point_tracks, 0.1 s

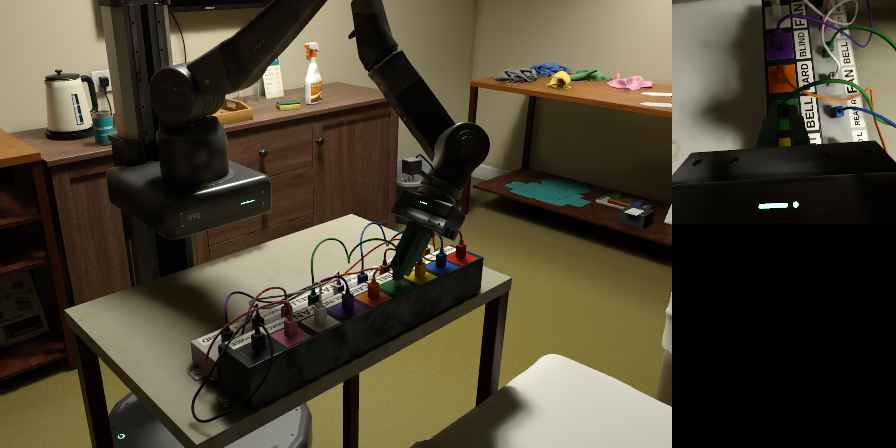R 109 69 1045, -46 88 -7, -66 -29 69, 12. Base. Camera 566, 0 -93 -38
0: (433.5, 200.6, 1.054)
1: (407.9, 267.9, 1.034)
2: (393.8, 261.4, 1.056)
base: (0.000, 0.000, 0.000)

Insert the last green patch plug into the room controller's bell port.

0: (432.9, 207.1, 1.058)
1: (404.8, 273.1, 1.043)
2: (396.0, 269.0, 1.056)
